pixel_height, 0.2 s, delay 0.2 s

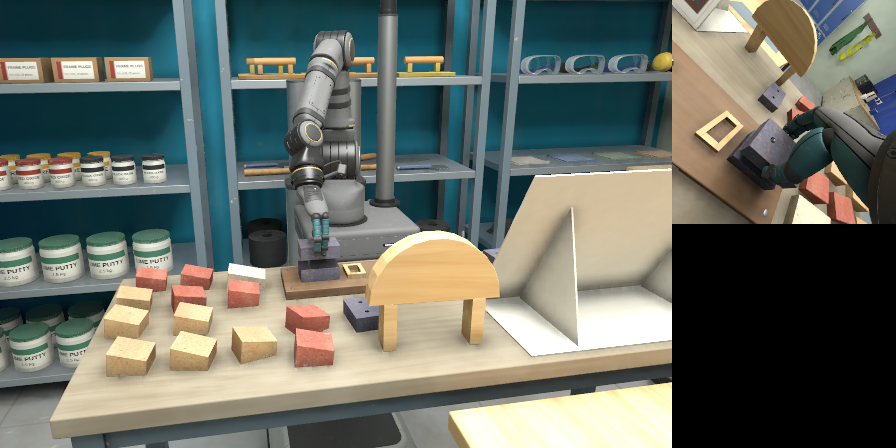R -36 340 948, 0 100 0, 17 0 -98, 44, tips 11 10 104, 17 67 105, 4 67 105. Base. Camera 423, 0 30 95, 100 1 0

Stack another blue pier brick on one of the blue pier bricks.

R318253065500500500485t504528493i500482496m500489497 B500500500
